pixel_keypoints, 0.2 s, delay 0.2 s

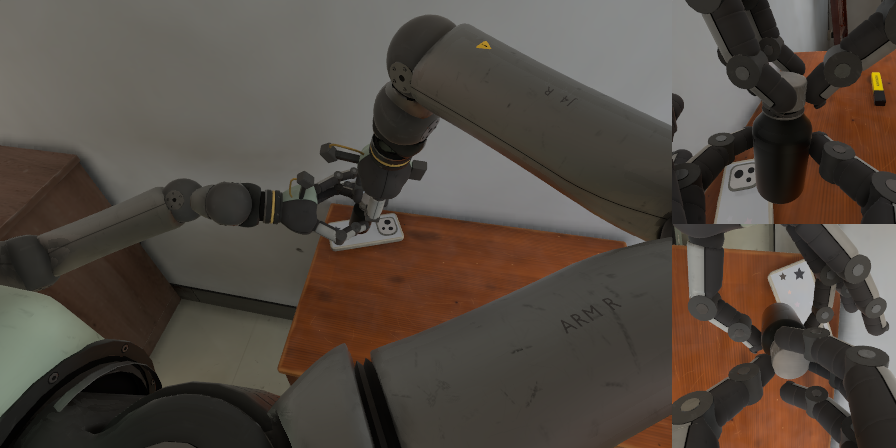R 61 -40 645, -9 39 92, 13 -91 40, 20, tips 0 -14 145, 23 3 143, 0 23 148, -23 3 142. L 44 -20 689, 97 6 23, 5 89 -46, 34, tips 0 25 144, 23 -78 145, 0 -26 148, -23 -78 145. Camera 1408, -5 -65 -76

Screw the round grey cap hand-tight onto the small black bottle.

R548409500533474505535455495t500517492i500505502m500468486r500500500 L459477499524504498522462502t500501500i500500500m500499500r500500500
